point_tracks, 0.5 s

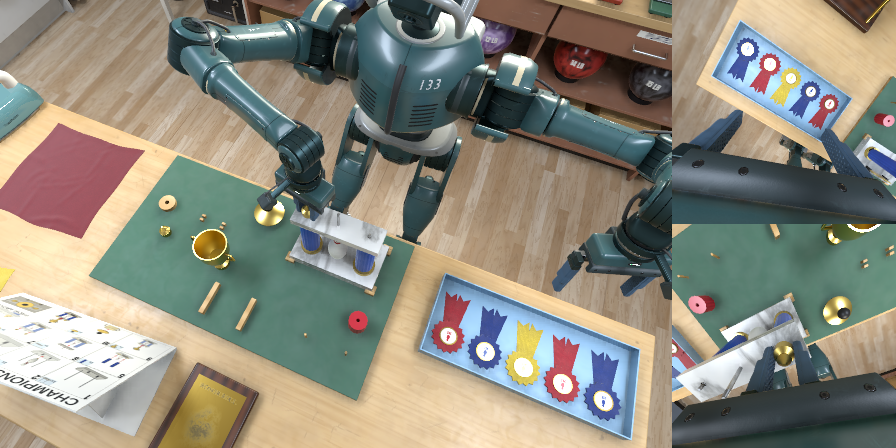R -60 -29 864, -1 45 89, -81 -53 26, 26. L 452 109 719, -3 62 78, -100 -7 2, 110. Base. Camera 984, 1 -45 -90
0: (303.4, 178.0, 0.757)
1: (315.4, 214.9, 0.858)
2: (298.1, 203.5, 0.870)
10: (633.1, 245.3, 0.625)
11: (555.0, 282.3, 0.720)
12: (629.9, 287.6, 0.717)
base: (0.000, 0.000, 0.000)

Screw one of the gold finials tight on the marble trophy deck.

0: (303.7, 178.2, 0.757)
1: (310.2, 212.6, 0.860)
2: (304.0, 206.2, 0.867)
10: (633.1, 245.4, 0.625)
11: (555.1, 282.4, 0.720)
12: (629.9, 287.7, 0.718)
